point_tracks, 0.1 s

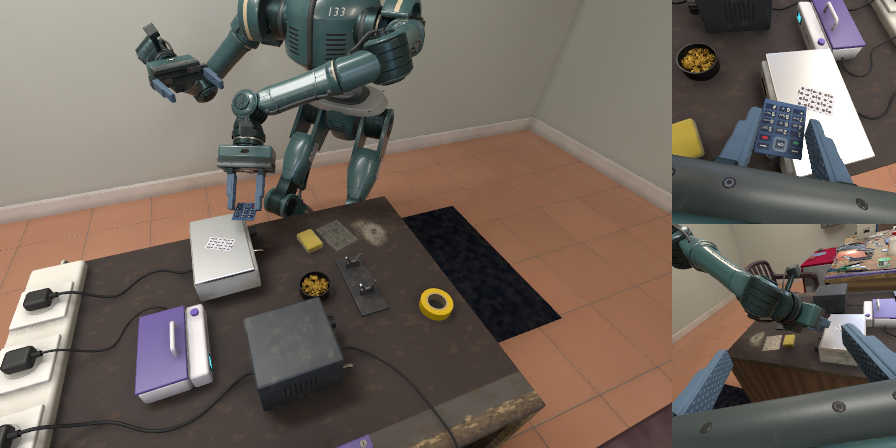R -325 -312 795, 69 60 -39, -70 46 -54, 110. L -190 -41 713, -3 100 -9, -100 -3 3, 45. Camera 574, 2 -74 -67
0: (169.0, 66.4, 0.842)
1: (219.9, 81.7, 0.830)
2: (168.0, 95.7, 0.760)
10: (247.2, 147.3, 0.724)
11: (228.4, 203.1, 0.714)
12: (259.5, 204.0, 0.712)

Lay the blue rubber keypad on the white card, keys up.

0: (168.9, 66.5, 0.842)
1: (219.8, 81.8, 0.830)
2: (167.9, 95.8, 0.760)
10: (236.0, 150.5, 0.720)
11: (214.5, 205.6, 0.712)
12: (242.8, 208.2, 0.706)
